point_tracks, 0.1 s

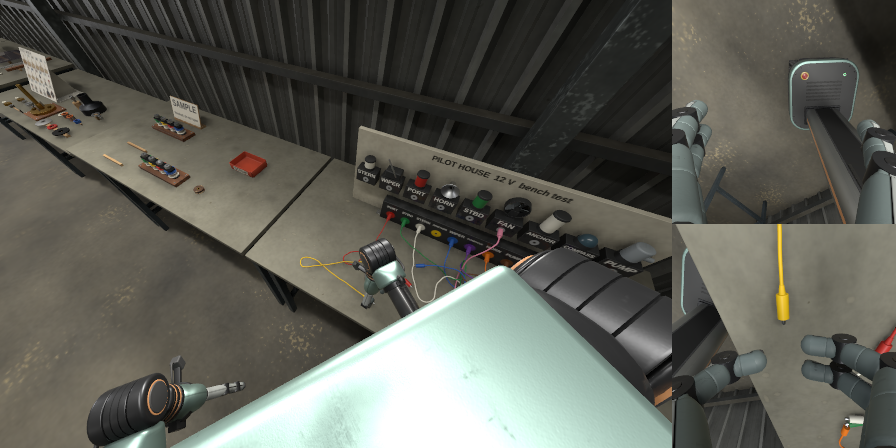R 128 233 726, 11 66 74, 62 -63 47, 27, tips 0 -22 129, 12 21 131, -12 21 131. L -302 413 524, 1 59 80, 93 -29 20, 126, tips 0 75 145, 12 -74 147, -12 -74 147. Base. Head -26 53. Camera 799, 0 -60 -80
0: (375.2, 276.9, 0.637)
1: (370.6, 300.5, 0.715)
2: (378.4, 289.3, 0.737)
3: (0.000, -0.022, 0.129)
4: (0.012, 0.021, 0.131)
5: (-0.012, 0.021, 0.131)
10: (176.1, 402.0, 0.428)
11: (237.9, 385.8, 0.539)
12: (172.3, 414.1, 0.509)
13: (0.000, 0.075, 0.145)
14: (0.012, -0.074, 0.147)
15: (-0.012, -0.074, 0.147)
base: (0.000, 0.000, 0.000)
head: (-0.451, 0.931)

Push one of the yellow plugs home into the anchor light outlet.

0: (375.1, 276.9, 0.637)
1: (370.5, 300.6, 0.715)
2: (378.3, 289.3, 0.737)
5: (-0.012, 0.022, 0.131)
10: (176.0, 402.1, 0.428)
11: (237.9, 385.9, 0.539)
12: (172.2, 414.1, 0.509)
